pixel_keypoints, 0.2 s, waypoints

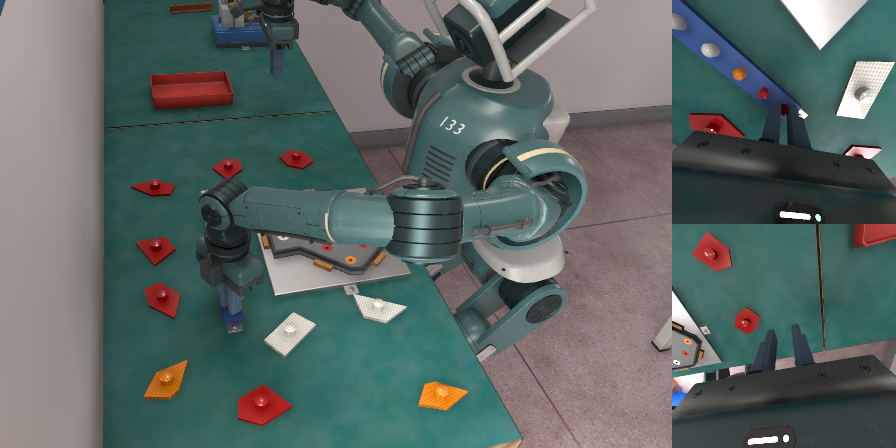R -134 -346 1306, -8 76 65, -29 -64 71, 22. L -174 131 961, -8 76 64, 72 49 -49, 11. Base. Camera 762, 8 -76 -64

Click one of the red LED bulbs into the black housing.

L393526490399611493391601488 B500500500
